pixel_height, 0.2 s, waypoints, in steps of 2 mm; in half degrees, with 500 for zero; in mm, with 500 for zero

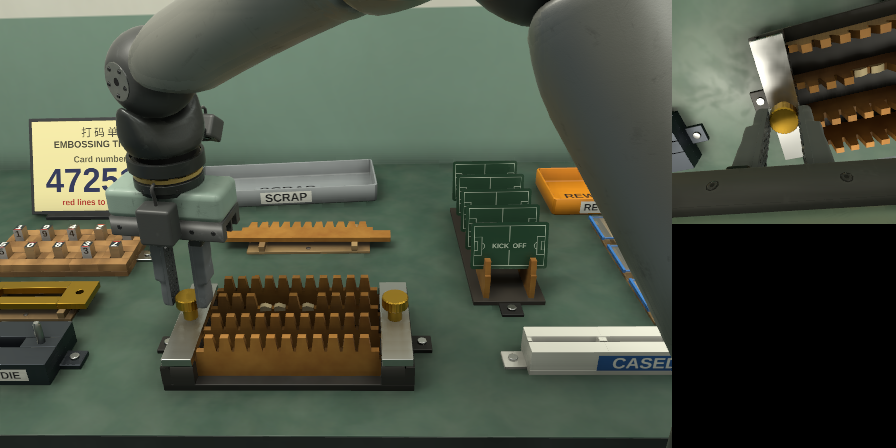R -161 371 566, 0 100 0, 98 0 -19, 24. Camera 1239, -1 47 88, 100 3 0

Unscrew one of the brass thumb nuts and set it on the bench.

R186290435500441500476
